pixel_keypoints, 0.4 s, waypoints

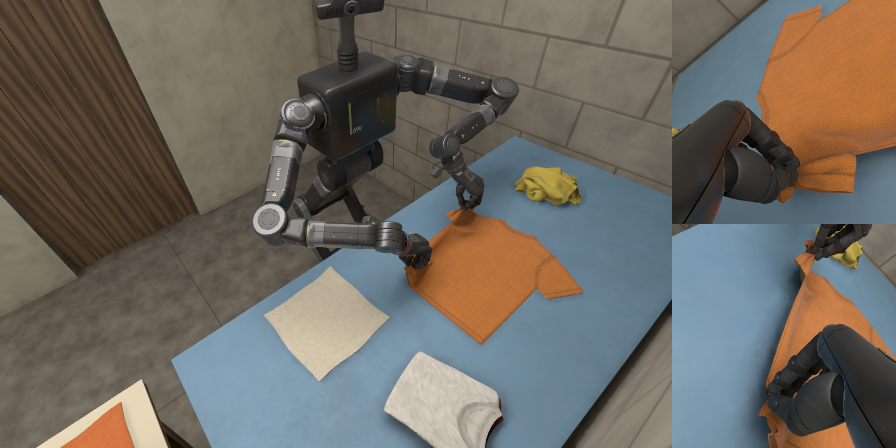R 226 111 1099, 11 70 70, 79 -50 37, 0, tips 16 35 123, 21 47 125, 5 46 125, -12 47 122, -28 49 110. L 430 -57 1206, 9 69 72, -82 -36 45, 0, tips 14 -39 124, 21 -49 125, 5 -51 125, -12 -47 122, -28 -49 110. Base. Camera 1712, -9 -72 -69

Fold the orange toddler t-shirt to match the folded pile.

R582516481577560482582555482t504534483i497480489m500491494r500500500l500500500 L647435468635473474641478473t507462479i497522489m500510495r500500500l500500500 B500500500
